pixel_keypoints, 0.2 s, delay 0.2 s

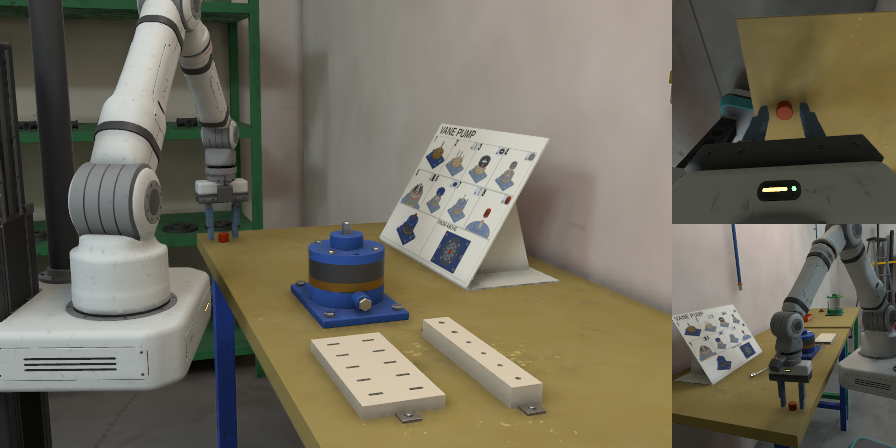R -257 20 1609, 0 98 20, 94 -7 35, 44. Base. Camera 368, 0 -98 -20

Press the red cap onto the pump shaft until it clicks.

R385436500382514505393513496
